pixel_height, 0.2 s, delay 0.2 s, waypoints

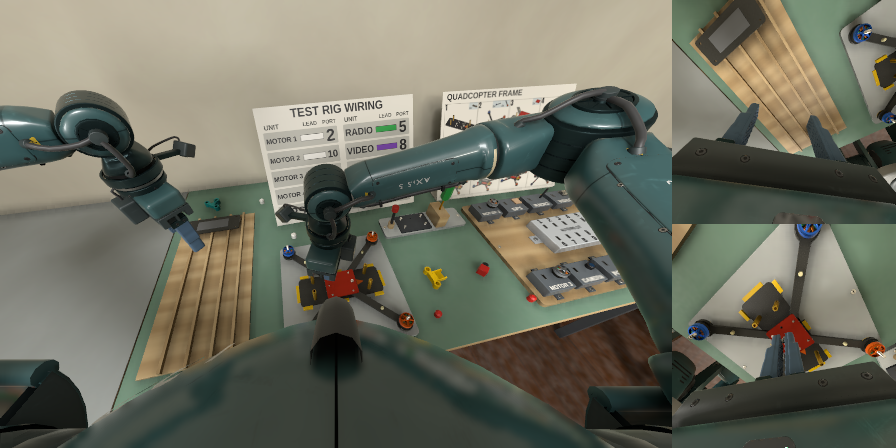R -12 404 233, 0 100 0, 23 0 97, 5. L -285 327 268, 0 100 1, 81 0 -58, 68. Base. Head 0 48. Camera 476, 0 74 67, 100 0 0

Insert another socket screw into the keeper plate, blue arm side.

R327278051500492501495 L184234148500500500500 B500500500 E500499
